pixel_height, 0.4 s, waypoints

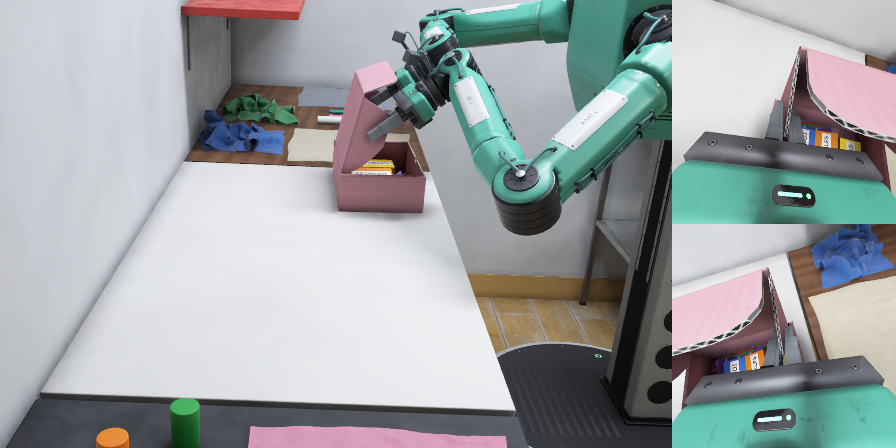R 88 403 1709, -80 60 4, 7 3 100, 4. L 93 405 1487, -79 60 -10, -14 -3 99, 4. Base. Camera 570, 2 38 93, 100 -4 0

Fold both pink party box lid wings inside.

R371112152500499518503 L379140150499501519503 B500500500
